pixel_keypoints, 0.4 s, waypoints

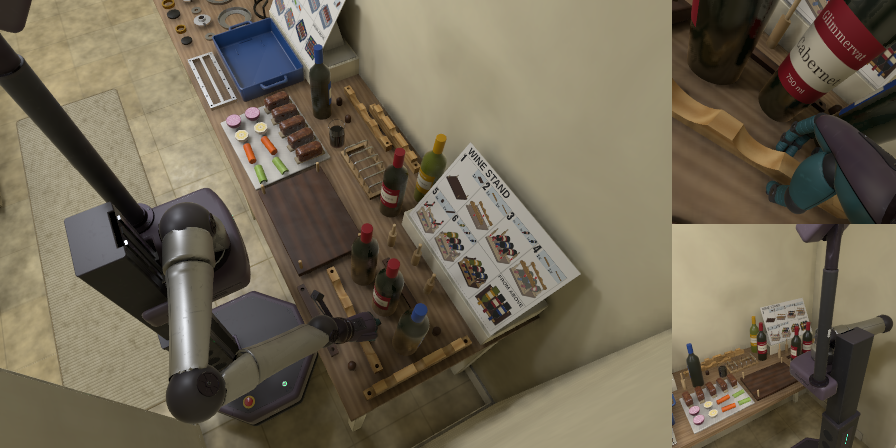R 68 303 1249, 2 49 87, 91 -37 19, 38, tips 15 20 124, 24 73 125, 6 73 125, -10 40 66, -21 39 59. Base. Camera 1255, -2 -49 -87

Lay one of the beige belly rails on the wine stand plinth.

R524638500515662501530651499t500506500i500491500m500493500r500500500l500500500 B500500500
